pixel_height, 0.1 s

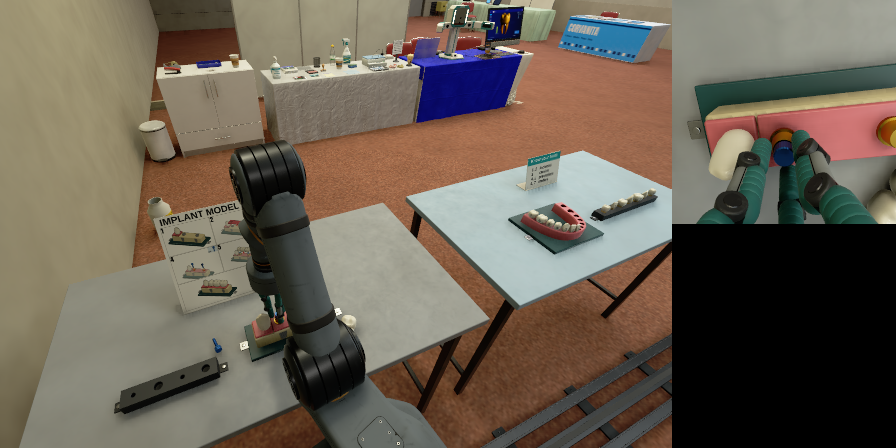R -156 717 484, 0 100 -1, 51 1 86, 22. Base. Camera 814, 0 64 77, 100 0 0

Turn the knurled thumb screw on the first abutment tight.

R277310107500491499500 B500500500
